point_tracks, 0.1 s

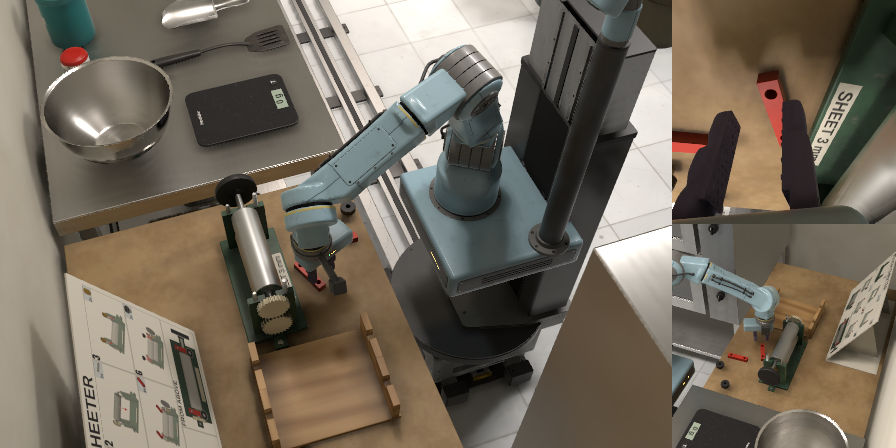R -38 93 1377, 3 61 79, -75 53 -39, 31. Camera 1197, -2 -61 -79
0: (310.4, 234.7, 1.282)
1: (324.4, 266.7, 1.387)
2: (303.2, 282.3, 1.367)

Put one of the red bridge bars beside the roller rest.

0: (310.7, 237.8, 1.289)
1: (324.6, 269.5, 1.394)
2: (303.5, 285.1, 1.374)
